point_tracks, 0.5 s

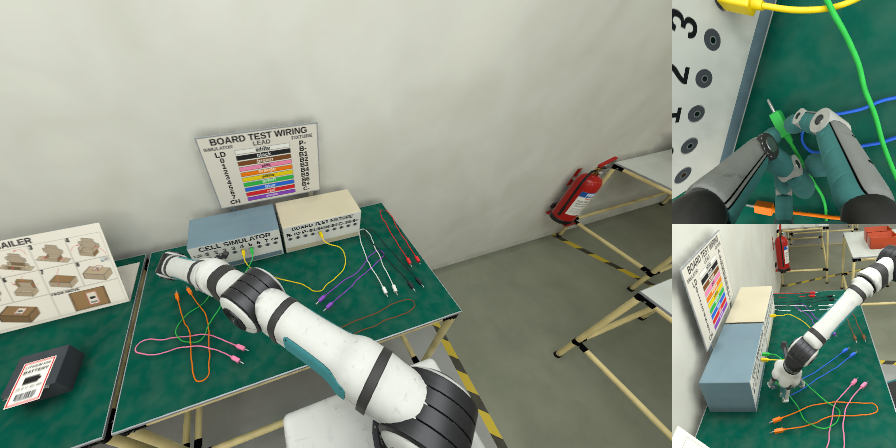R -434 199 1013, 17 31 94, -30 92 -25, 39, tips 0 28 99, 11 -2 144, 16 22 109, -16 22 108, -12 -2 144. Base. Camera 1731, 0 -73 -68
0: (200.5, 271.0, 0.901)
1: (223.9, 267.9, 1.020)
2: (217.6, 283.1, 1.006)
3: (0.000, 0.028, 0.099)
4: (0.011, -0.002, 0.144)
5: (0.016, 0.022, 0.109)
6: (-0.016, 0.022, 0.108)
7: (-0.012, -0.002, 0.144)
base: (0.000, 0.000, 0.000)

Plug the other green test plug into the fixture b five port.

0: (192.6, 256.6, 0.850)
1: (218.3, 255.2, 0.969)
2: (211.5, 271.0, 0.954)
3: (0.000, 0.029, 0.100)
4: (-0.001, -0.001, 0.136)
7: (0.001, 0.000, 0.137)
